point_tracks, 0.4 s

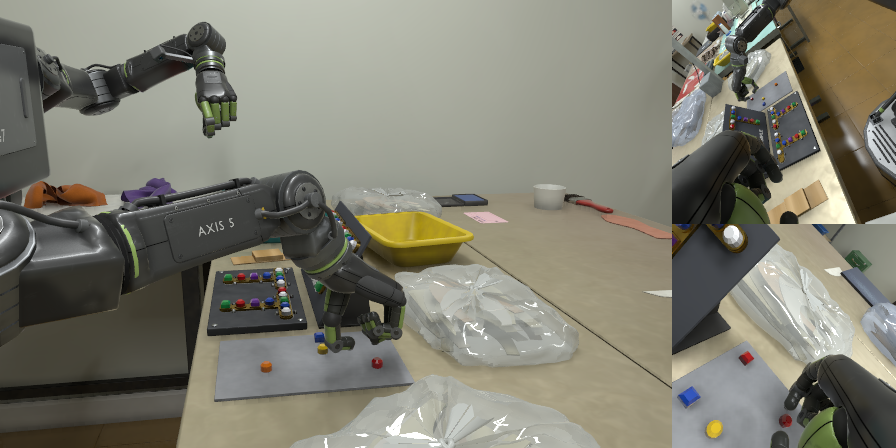R 33 155 696, -1 97 24, 89 -10 44, 11, tips 18 28 106, 17 65 108, 6 43 74, -10 40 66, -21 39 59. L -257 -173 1150, 0 97 24, -32 -23 92, 17, tips 17 -25 106, 17 -70 108, 6 -44 74, -10 -40 66, -21 -39 59. Base. Camera 1098, 0 -97 -23
0: (364.1, 255.8, 0.668)
1: (351.0, 351.7, 0.690)
2: (373.0, 346.7, 0.703)
3: (0.018, 0.028, 0.106)
4: (0.017, 0.065, 0.108)
5: (0.006, 0.043, 0.074)
6: (-0.010, 0.040, 0.066)
7: (-0.021, 0.039, 0.059)
10: (205.2, 77.0, 1.121)
11: (207.5, 137.2, 1.167)
12: (209.5, 138.8, 1.133)
13: (0.017, -0.025, 0.106)
14: (0.017, -0.070, 0.108)
15: (0.006, -0.044, 0.074)
16: (-0.010, -0.040, 0.066)
17: (-0.021, -0.039, 0.059)
base: (0.000, 0.000, 0.000)

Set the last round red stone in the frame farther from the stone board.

0: (380.3, 258.2, 0.664)
1: (367.5, 354.8, 0.685)
2: (388.8, 349.5, 0.699)
4: (0.017, 0.066, 0.108)
6: (-0.010, 0.041, 0.065)
7: (-0.021, 0.039, 0.060)
15: (0.006, -0.043, 0.074)
